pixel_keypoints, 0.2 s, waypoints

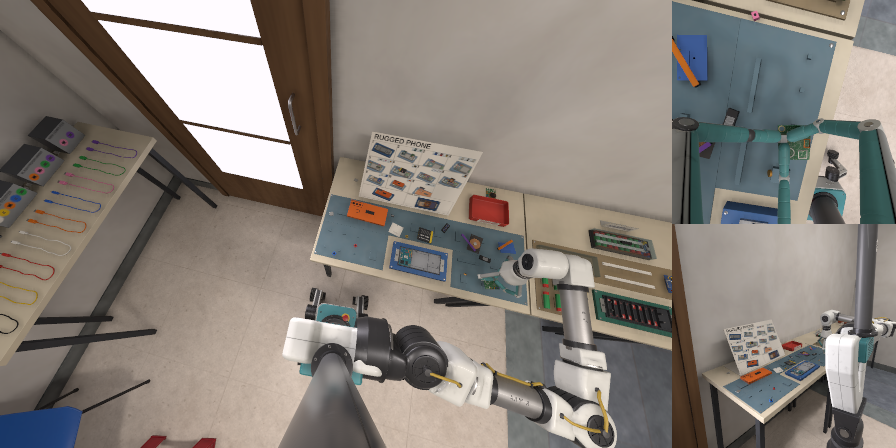R 618 225 892, 14 39 91, -53 81 -27, 9, tips 0 -11 168, 10 6 168, -9 6 168. Base. Camera 948, -1 -36 -93

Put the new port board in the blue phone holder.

R650564511635573507632575515t500503498i496498498m503498498 B500500500
